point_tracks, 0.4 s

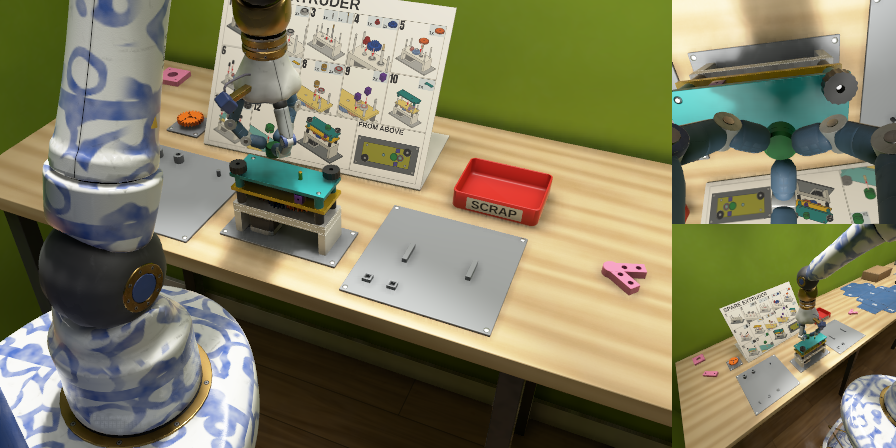R -93 -112 1030, 0 78 62, -48 -55 69, 18, tips 0 -19 133, 13 7 132, -15 8 132. Base. Camera 694, -1 -79 -62
0: (265.7, 70.5, 0.955)
1: (276.6, 152.4, 1.017)
2: (265.7, 140.1, 1.043)
3: (0.000, -0.019, 0.133)
4: (0.013, 0.007, 0.132)
5: (-0.015, 0.008, 0.132)
base: (0.000, 0.000, 0.000)

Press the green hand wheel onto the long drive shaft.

0: (292.8, 82.2, 0.940)
1: (301.3, 161.9, 1.007)
2: (292.6, 154.6, 1.022)
3: (0.000, -0.011, 0.128)
4: (0.003, 0.001, 0.125)
5: (-0.004, 0.000, 0.123)
